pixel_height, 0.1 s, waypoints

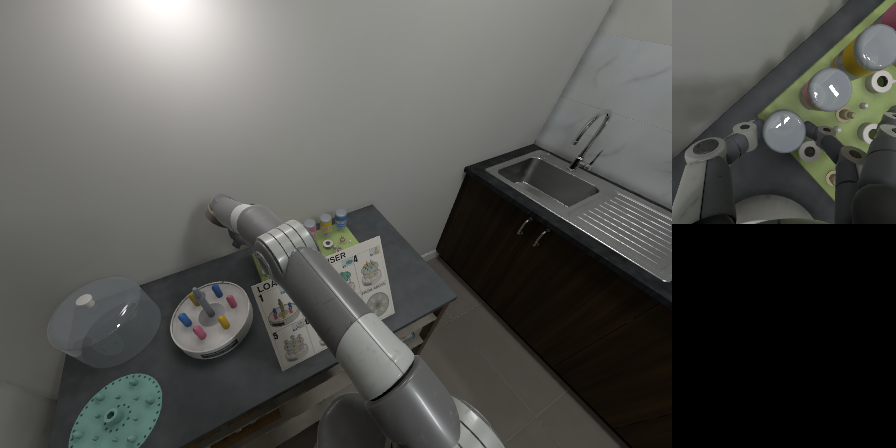R -307 802 698, 11 94 33, 95 0 -30, 47, tips 0 -37 176, 30 124 158, 0 34 179, -30 124 158. Base. Camera 906, 0 70 71, 100 0 0

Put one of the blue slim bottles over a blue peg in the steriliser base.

R257243104499499501485t500506498i500497503m500490497r500497503 B500500500
